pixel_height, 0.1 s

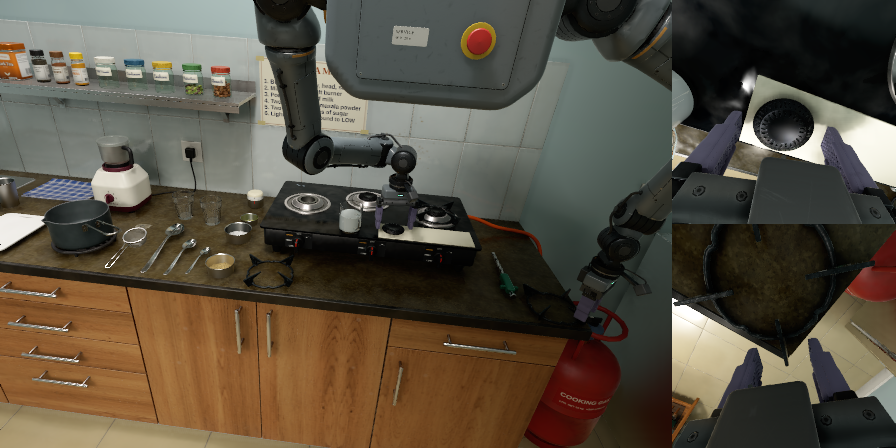R 703 647 802, 0 100 0, 78 0 63, 54. L 215 559 1065, 0 100 0, 100 0 7, 92. Base. Camera 693, 3 47 88, 100 -6 0

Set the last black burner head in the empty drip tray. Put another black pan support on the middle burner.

R583314030500500500476 L393225127500500500500 B500500500
